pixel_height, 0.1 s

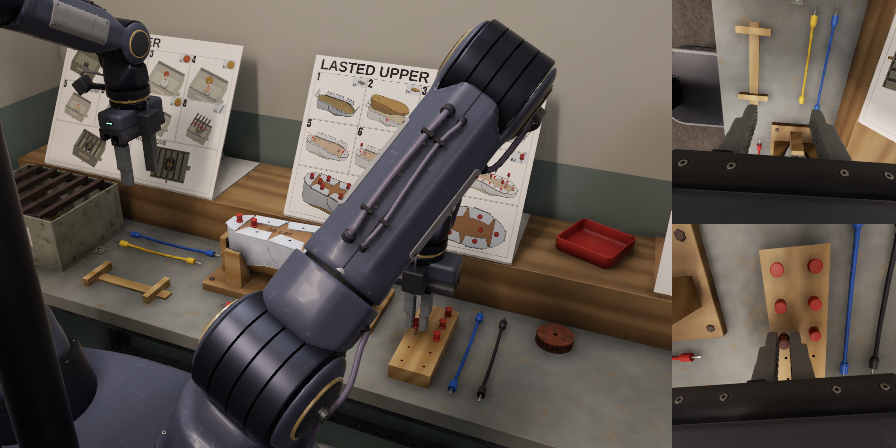R 131 638 845, 0 100 0, 92 0 -40, 11. L -334 489 1063, 0 100 0, 40 0 92, 54. Base. Camera 689, 0 49 87, 100 -1 0

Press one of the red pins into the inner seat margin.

R415296092500500500489 L139170200 B500500500
